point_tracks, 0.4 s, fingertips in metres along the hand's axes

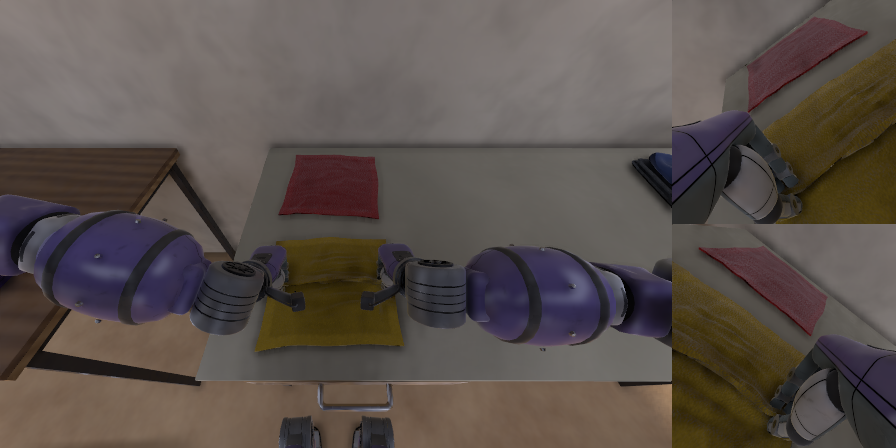R 106 120 499, 0 61 79, -2 -79 61, 5, tips 15 32 125, 22 51 126, 4 51 125, -13 50 122. L -119 124 496, 1 61 79, 2 79 -61, 8, tips 15 -28 125, 21 -50 125, 4 -51 125, -13 -49 122. Base. Head 0 52. Camera 1263, 0 -62 -78
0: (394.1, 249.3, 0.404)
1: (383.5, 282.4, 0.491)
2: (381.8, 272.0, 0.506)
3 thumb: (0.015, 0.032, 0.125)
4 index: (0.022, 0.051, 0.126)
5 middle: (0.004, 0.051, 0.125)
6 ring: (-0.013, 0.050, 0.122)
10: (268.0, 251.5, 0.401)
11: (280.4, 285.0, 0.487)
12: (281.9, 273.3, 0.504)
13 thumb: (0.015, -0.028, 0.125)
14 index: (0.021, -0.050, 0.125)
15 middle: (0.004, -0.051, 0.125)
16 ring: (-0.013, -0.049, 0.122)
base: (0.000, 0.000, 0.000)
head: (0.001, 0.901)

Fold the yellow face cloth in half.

0: (394.1, 250.6, 0.405)
1: (383.5, 282.5, 0.494)
2: (382.1, 274.0, 0.506)
3 thumb: (0.019, 0.066, 0.111)
4 index: (0.020, 0.032, 0.117)
5 middle: (0.005, 0.042, 0.120)
6 ring: (-0.013, 0.048, 0.122)
10: (268.1, 252.7, 0.402)
11: (280.5, 284.5, 0.491)
12: (281.6, 276.0, 0.503)
13 thumb: (0.019, -0.068, 0.107)
14 index: (0.018, -0.028, 0.114)
15 middle: (0.005, -0.040, 0.119)
16 ring: (-0.013, -0.047, 0.122)
